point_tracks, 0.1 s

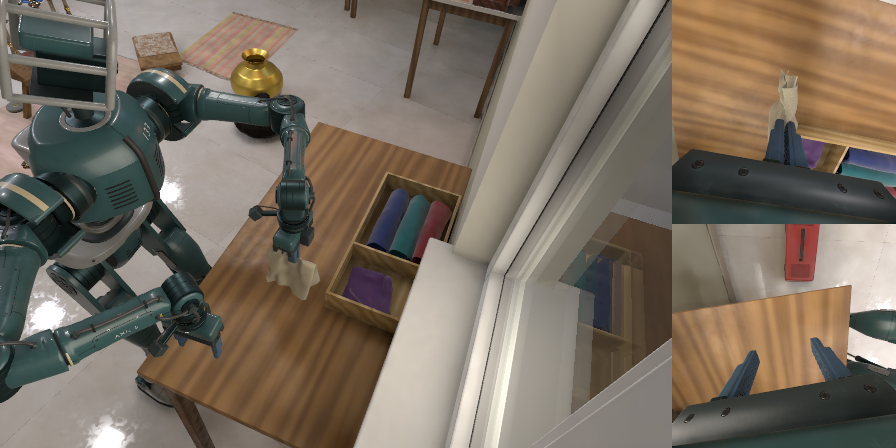R -293 262 1009, -6 65 75, -95 -27 15, 72. L -101 76 1114, -6 65 76, 39 -68 62, 3. Base. Camera 1102, 6 -65 -76
0: (189.5, 316.8, 0.918)
1: (218.5, 351.4, 1.002)
2: (179.8, 338.2, 1.016)
10: (292.3, 222.2, 1.023)
11: (294.7, 251.5, 1.121)
12: (290.4, 258.5, 1.107)
base: (0.000, 0.000, 0.000)

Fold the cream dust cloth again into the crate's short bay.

10: (292.3, 222.2, 1.023)
11: (294.7, 251.4, 1.121)
12: (290.3, 258.6, 1.107)
